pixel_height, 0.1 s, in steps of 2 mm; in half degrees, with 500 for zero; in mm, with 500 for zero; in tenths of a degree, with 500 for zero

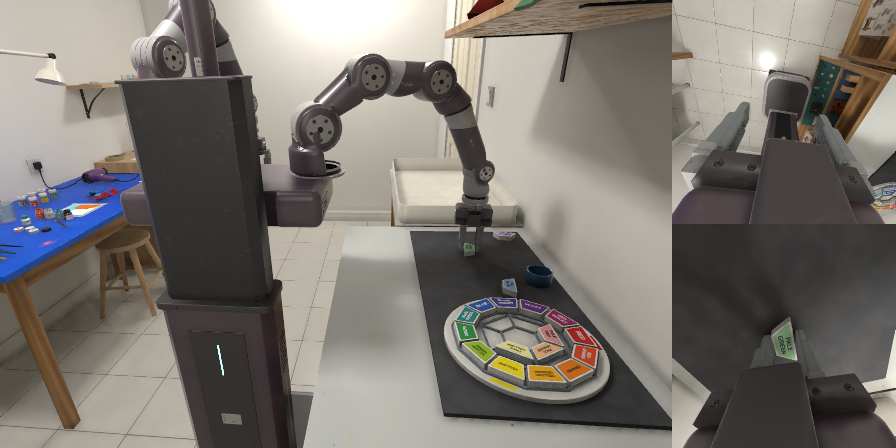R 368 493 992, -1 100 0, -97 -1 24, 32. L -280 319 1198, 0 100 0, 99 0 -11, 94. Base. Camera 1342, -1 38 92, 100 4 0

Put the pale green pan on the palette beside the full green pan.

R469245424500500500490 L252175511 B500500500
